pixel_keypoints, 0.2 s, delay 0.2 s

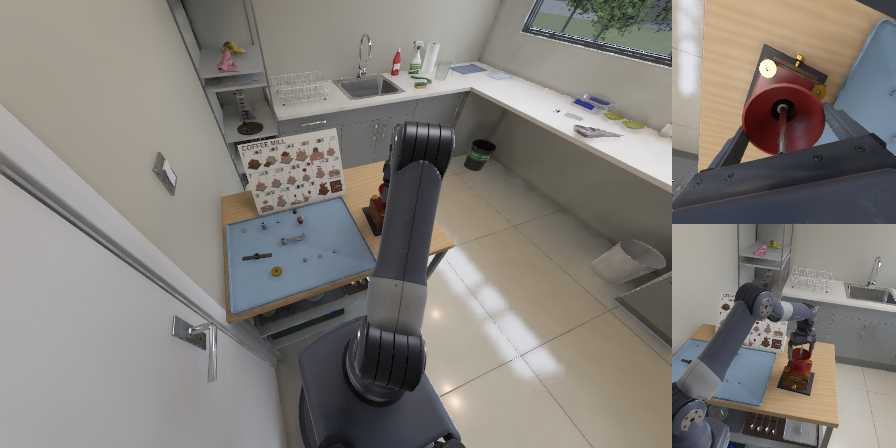R 216 -130 872, 1 65 76, -57 63 -53, 103. Base. Camera 748, 0 -64 -76

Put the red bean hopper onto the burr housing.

R560410501562436504546464497 B500500500
